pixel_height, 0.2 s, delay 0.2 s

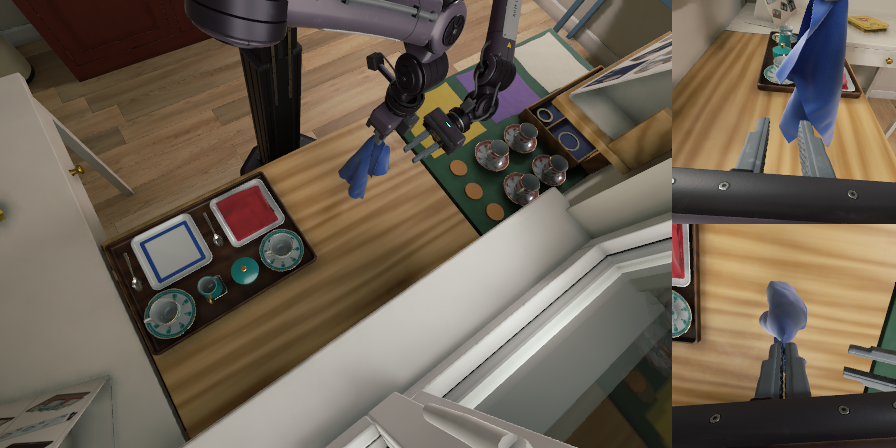R 167 587 433, -8 99 7, 70 0 71, 2. L 279 685 463, -78 35 -51, -55 0 84, 27. Base. Camera 886, 11 93 35, 99 -12 0

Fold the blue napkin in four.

R378136298500480499502 L409154200499500502497 B500500500
